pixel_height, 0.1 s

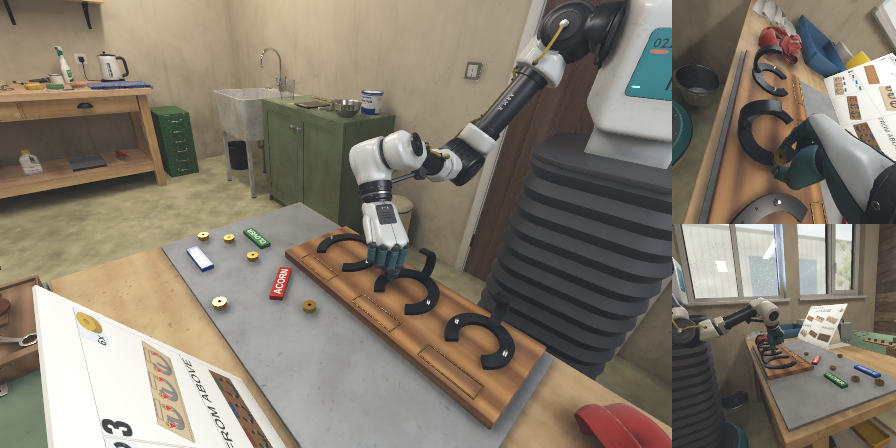R 122 393 511, 0 100 0, 28 0 -96, 10, tips 15 28 125, 16 62 126, 7 45 70, -10 41 61, -21 41 55. Base. Camera 447, 2 50 87, 100 -5 0

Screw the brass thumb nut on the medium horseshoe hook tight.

R386268054500500500503t502497500i499504500m500500499r500500499l500500500 B500500500
